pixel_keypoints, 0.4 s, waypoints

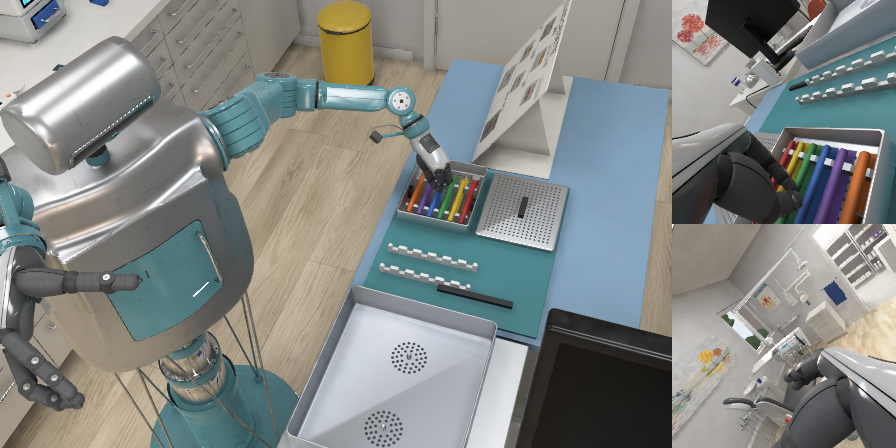R -222 104 640, 95 24 -18, -30 80 -52, 96, tips 15 -12 123, 21 106 124, 4 106 125. L 238 -89 1619, 21 68 70, -60 -47 64, 0, tips 15 -39 124, 16 -55 126, 6 -44 74. Base. Camera 1233, -9 -66 -75

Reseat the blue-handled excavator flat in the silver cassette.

R154614500 L589386501594443499602445500t500501500i500499501m500500501 B500500500
